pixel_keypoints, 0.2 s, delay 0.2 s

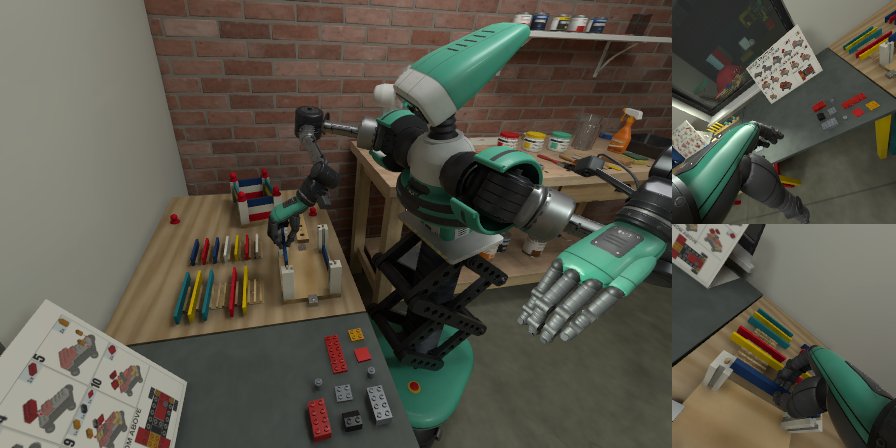R -144 52 869, -9 86 51, -98 2 -21, 3, tips 16 37 125, 24 55 125, 7 55 126, -10 43 56, -22 42 51. L 312 118 439, -3 86 51, 92 -18 35, 96, tips 15 12 123, 21 -106 124, 4 -106 125, -13 -107 122, -28 -104 102. Base. Camera 1385, 3 -86 -52

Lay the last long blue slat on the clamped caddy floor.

R449497538452550534446551537t503518494i498491496m499491496r500499500l500500500 L759517500
